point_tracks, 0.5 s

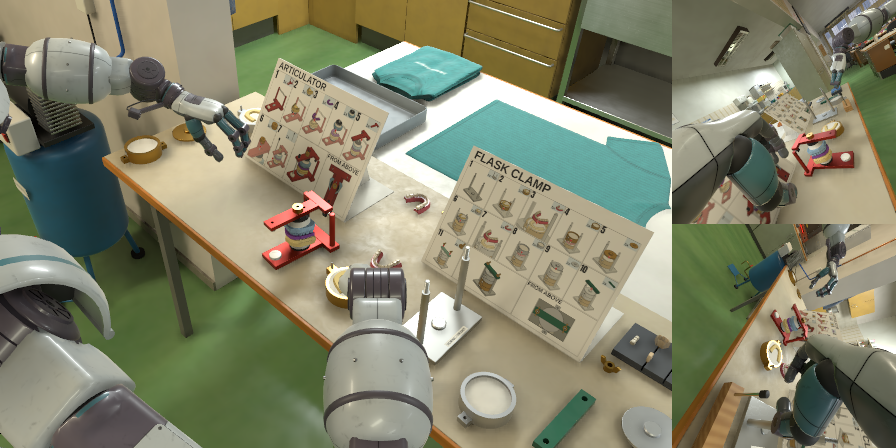R 88 159 1197, 47 46 76, -53 -54 65, 14, tips 24 33 133, 26 82 135, 9 54 93. L -260 -174 1523, 42 77 48, -86 17 48, 44, tips 21 -26 153, 29 -91 155, 5 -90 154. Base. Camera 1051, 0 -77 -64
0: (353.5, 282.7, 1.106)
1: (386.9, 312.9, 1.186)
2: (376.4, 301.4, 1.208)
3: (0.024, 0.033, 0.133)
4: (0.026, 0.082, 0.135)
5: (0.009, 0.054, 0.093)
10: (201.3, 107.8, 1.465)
11: (216.9, 153.6, 1.538)
12: (237.5, 147.7, 1.507)
13: (0.021, -0.026, 0.153)
14: (0.029, -0.091, 0.155)
15: (0.005, -0.090, 0.154)
base: (0.000, 0.000, 0.000)

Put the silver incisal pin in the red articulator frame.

0: (354.0, 295.2, 1.128)
1: (386.6, 323.2, 1.209)
2: (376.2, 311.7, 1.231)
5: (0.009, 0.055, 0.093)
13: (0.021, -0.025, 0.153)
